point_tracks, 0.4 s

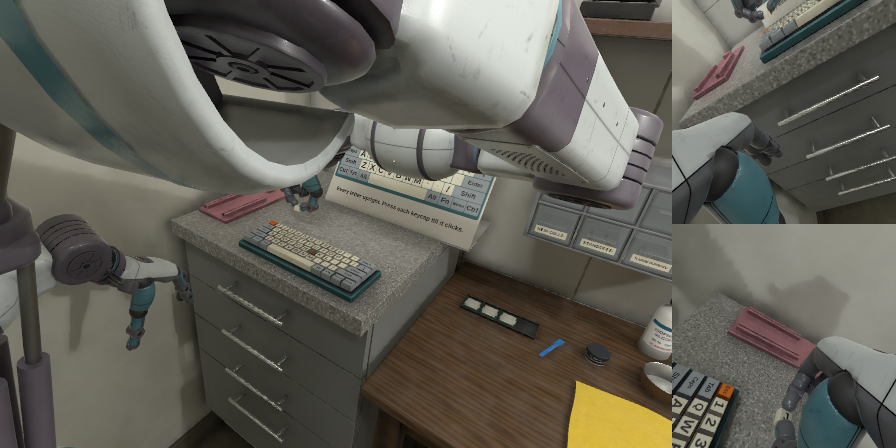R -88 -39 953, -6 88 47, -70 -37 61, 3, tips 24 40 134, 27 72 135, 9 54 90. L -350 186 780, -8 87 49, -36 43 -83, 119, tips 22 14 152, 30 -130 154, 6 -130 154. Base. Camera 1332, 7 -88 -47
0: (299.8, 160.1, 0.896)
1: (302.0, 208.6, 0.946)
2: (296.0, 205.4, 0.959)
3: (0.024, 0.040, 0.134)
4: (0.027, 0.072, 0.135)
5: (0.009, 0.054, 0.090)
10: (151.4, 266.7, 0.722)
11: (133.0, 339.0, 0.723)
12: (184.2, 295.4, 0.838)
13: (0.022, 0.014, 0.152)
14: (0.030, -0.130, 0.154)
15: (0.006, -0.130, 0.154)
base: (0.000, 0.000, 0.000)

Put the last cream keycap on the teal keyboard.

0: (306.1, 170.7, 0.835)
1: (305.0, 222.5, 0.881)
2: (303.9, 218.2, 0.900)
3: (0.024, 0.041, 0.133)
4: (0.027, 0.071, 0.135)
10: (151.4, 266.9, 0.721)
11: (132.9, 339.2, 0.722)
12: (184.2, 295.5, 0.837)
13: (0.021, 0.014, 0.152)
